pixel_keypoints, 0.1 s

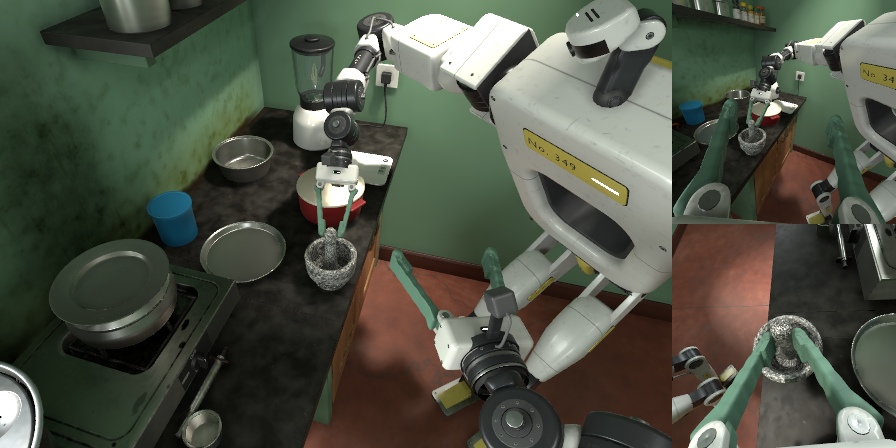R -11 18 1003, -10 99 -6, -99 -10 9, 25. L 155 52 599, -12 -62 78, 99 -1 15, 124. Camera 845, 0 -74 -68

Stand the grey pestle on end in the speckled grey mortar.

R500437501512513500477508504 L638654500
